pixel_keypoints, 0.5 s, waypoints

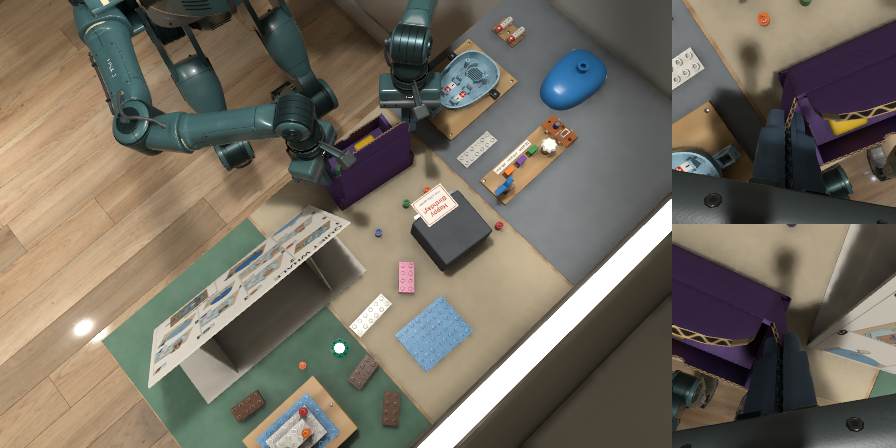R -18 -91 1114, 24 39 89, -33 89 -31, 2. L 147 -201 1139, 11 48 87, -99 -1 13, 2. Base. Camera 1190, -5 -27 -96

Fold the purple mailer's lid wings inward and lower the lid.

R472362516495411508486426508 L557279512557350505571344507
